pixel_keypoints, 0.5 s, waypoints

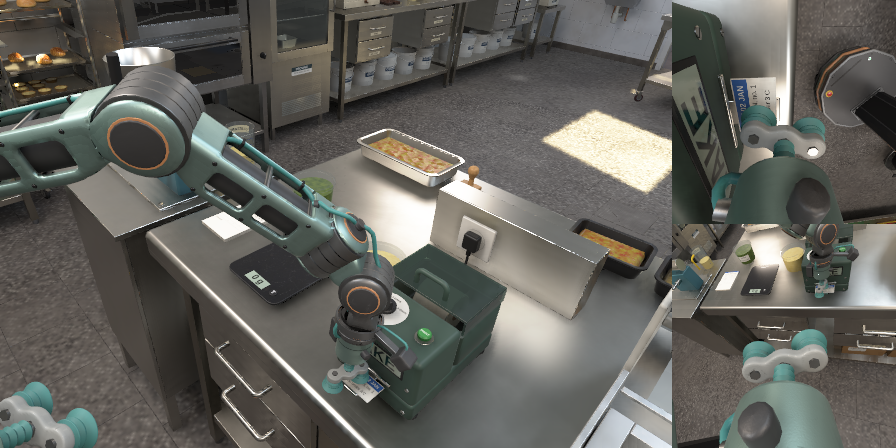R -217 150 370, 33 -1 95, 90 32 -31, 40. L 16 244 734, -14 85 50, -86 14 -48, 40. Camera 685, 4 -82 -56

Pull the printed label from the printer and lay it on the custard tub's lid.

R092887500 L524663520492754516525738517
